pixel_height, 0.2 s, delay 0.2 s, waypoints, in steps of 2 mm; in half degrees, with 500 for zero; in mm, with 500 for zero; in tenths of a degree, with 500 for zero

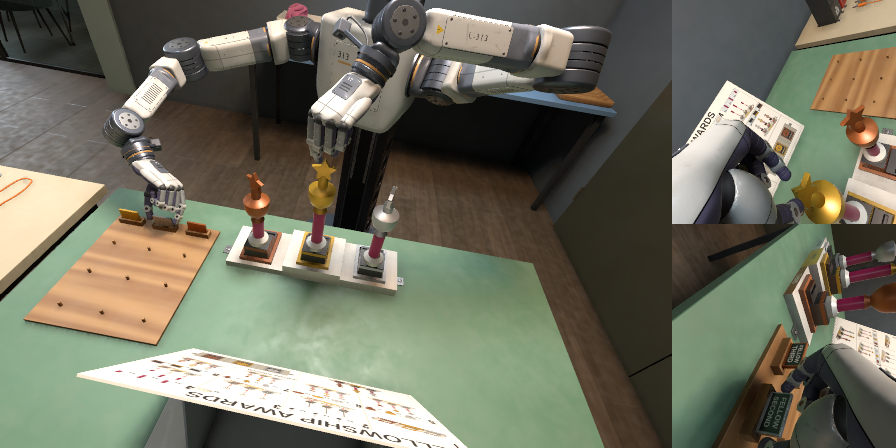R -357 594 588, -8 82 -57, 99 0 -14, 31, tips 15 15 124, 15 79 126, 6 44 74, -10 40 66, -21 39 59. L 21 314 506, 0 100 0, 74 0 67, 10, tips 15 -29 124, 15 -65 126, 6 -43 73, -10 -41 66, -21 -39 59. Base. Camera 1417, 8 69 72, 99 -12 0

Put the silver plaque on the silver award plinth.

R162216411501501499494t500503500i500494500m500499499r500500498l499500500 L325150553500500500501t500501500i500500500m500500501r500500501l500500500 B500499500
